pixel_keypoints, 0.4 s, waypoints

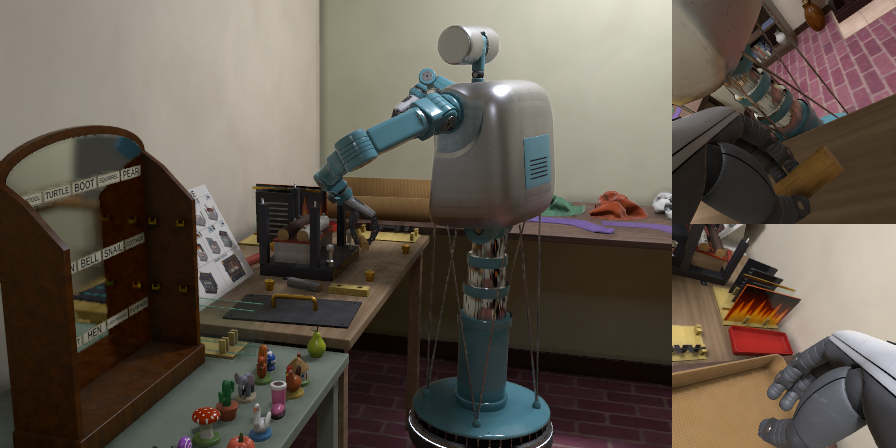R 258 -355 2922, 0 98 22, -93 8 -35, 18, tips 15 30 124, 24 63 125, 6 63 125. L 82 49 2329, 0 98 22, -99 3 -14, 20, tips 15 -29 124, 24 -64 126, 7 -65 125. Base. Camera 644, 0 -98 -22

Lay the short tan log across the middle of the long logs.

R567313500569360499563361501t500500500i500500500m500500500 L508438505504497503511495507t501487496i499507498m500506498
